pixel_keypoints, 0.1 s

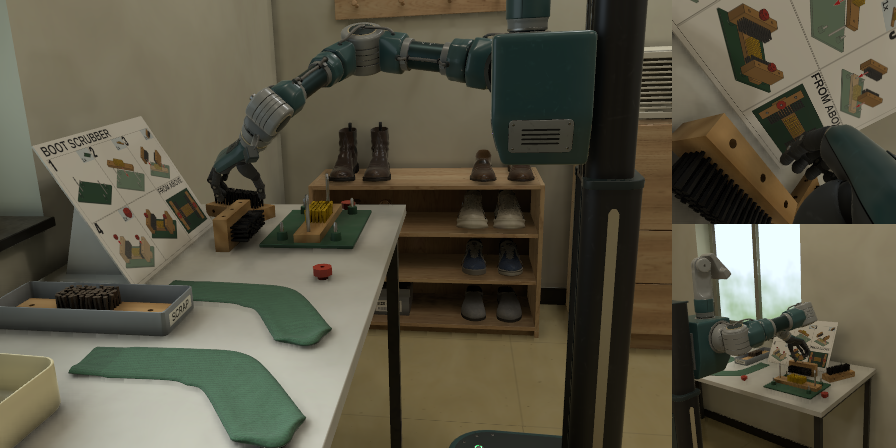R -205 -64 1395, 14 73 67, -98 1 20, 76, tips 15 1 124, 21 92 126, 4 93 125, -13 93 122, -27 92 108. Base. Camera 1176, -5 -96 -27

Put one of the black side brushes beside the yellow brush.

R388397502424462503382462503t500500500i500500500m500500500r500500500l500501500 B500500500
